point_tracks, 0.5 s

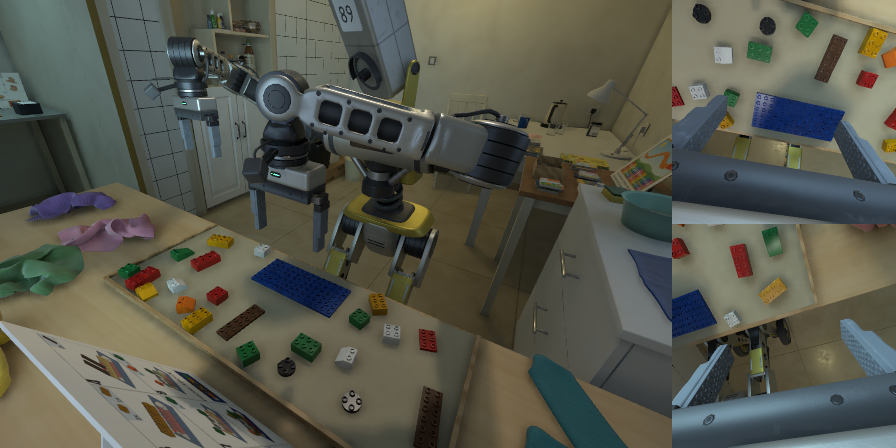R -335 -189 760, -2 89 45, -80 -29 53, 110. L -79 13 502, -5 87 49, -86 -29 43, 110. Base. Camera 493, 5 -87 -49
0: (192.3, 95.6, 0.706)
1: (216.7, 151.6, 0.725)
2: (187.1, 143.6, 0.794)
10: (285.2, 160.2, 0.444)
11: (257.9, 219.5, 0.530)
12: (320.1, 243.2, 0.475)
base: (0.000, 0.000, 0.000)

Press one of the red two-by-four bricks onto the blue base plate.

0: (176.9, 114.8, 0.747)
1: (196.4, 166.1, 0.742)
2: (181.5, 161.6, 0.837)
10: (285.0, 160.0, 0.444)
11: (257.8, 219.4, 0.530)
12: (320.0, 243.0, 0.475)
